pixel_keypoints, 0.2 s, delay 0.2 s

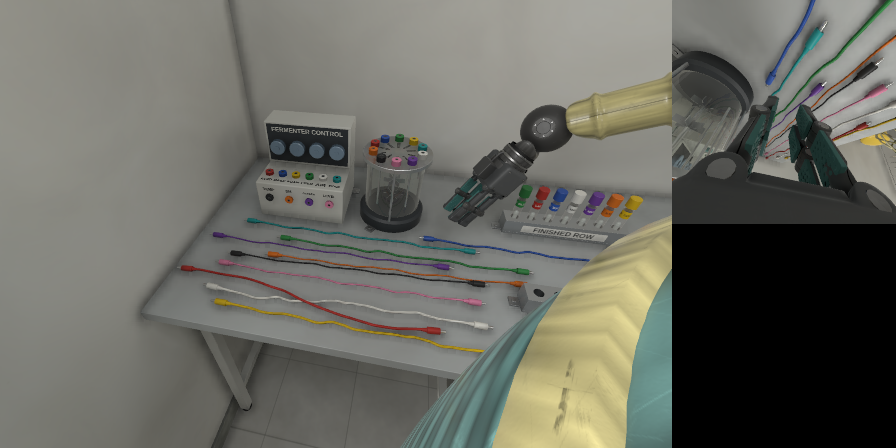R 282 -29 749, -51 66 56, 4 67 -74, 26. Base. Camera 602, -1 -75 -66

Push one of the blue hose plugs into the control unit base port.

R686455538637487541639506543 B500500500
